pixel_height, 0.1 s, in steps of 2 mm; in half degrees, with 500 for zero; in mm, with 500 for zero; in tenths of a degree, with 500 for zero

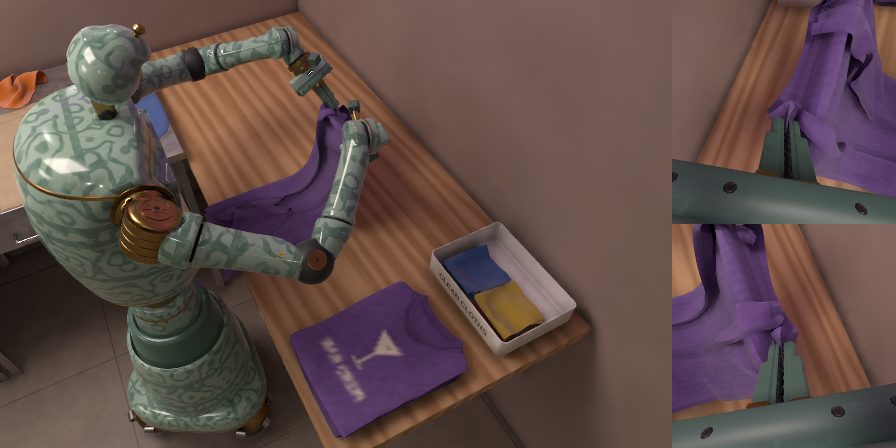R 51 922 1025, 11 74 66, 88 -38 28, 3. L -38 923 1210, 61 74 -29, -74 38 -56, 3. Base. Camera 1984, -3 77 64, 100 3 0

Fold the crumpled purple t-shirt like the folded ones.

R368147531500500500497 L332102530500500500497 B488501500
